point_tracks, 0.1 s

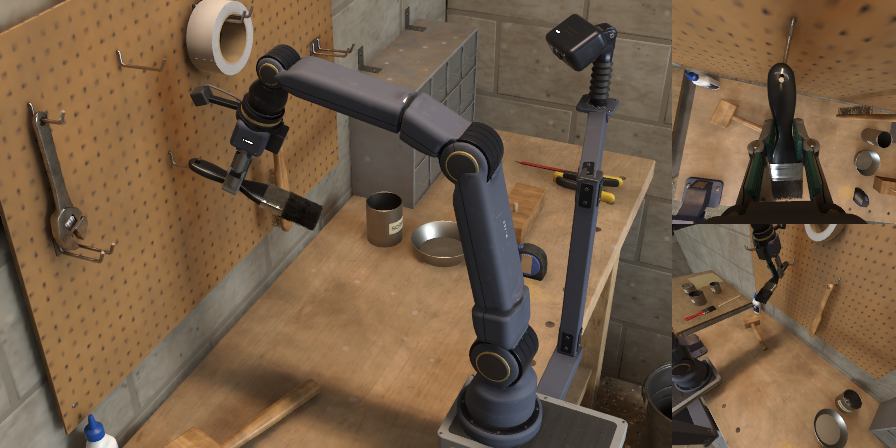R -158 -73 1457, -34 65 68, 24 -64 73, 23. Camera 1184, -4 -83 -56
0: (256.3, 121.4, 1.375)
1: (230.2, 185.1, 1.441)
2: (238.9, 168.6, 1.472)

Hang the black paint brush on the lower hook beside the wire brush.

0: (264.7, 134.2, 1.381)
1: (231.4, 185.6, 1.457)
2: (235.7, 177.7, 1.471)
